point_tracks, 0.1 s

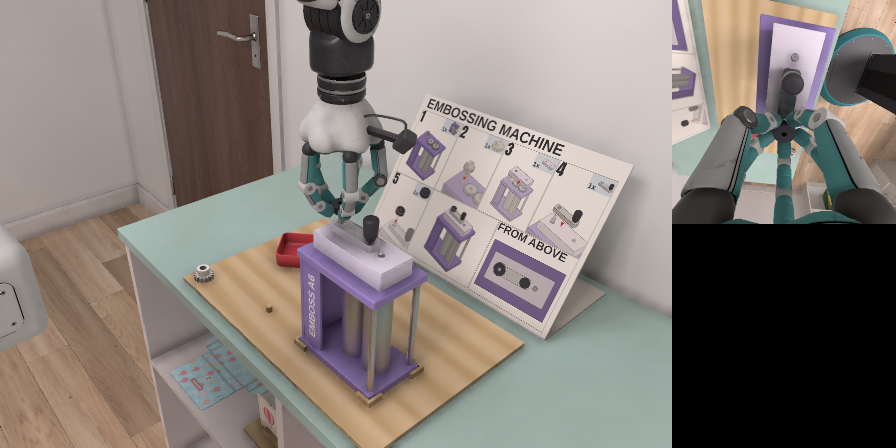R 6 -29 812, 0 85 52, -100 -5 7, 22, tips 0 -19 146, 18 -6 147, 11 15 146, -11 16 146, -18 -6 147. Base. Camera 653, 1 -86 -52
0: (340.4, 118.0, 0.750)
1: (355.1, 202.5, 0.811)
2: (324.1, 201.2, 0.814)
3: (0.000, -0.019, 0.146)
4: (0.018, -0.006, 0.147)
5: (0.011, 0.015, 0.146)
6: (-0.011, 0.016, 0.146)
7: (-0.018, -0.006, 0.147)
base: (0.000, 0.000, 0.000)

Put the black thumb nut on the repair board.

0: (340.6, 115.7, 0.748)
1: (349.9, 200.4, 0.809)
2: (329.5, 199.5, 0.811)
3: (0.000, -0.009, 0.141)
4: (0.004, 0.000, 0.139)
5: (0.003, 0.002, 0.138)
6: (-0.005, 0.003, 0.139)
7: (-0.003, -0.001, 0.139)
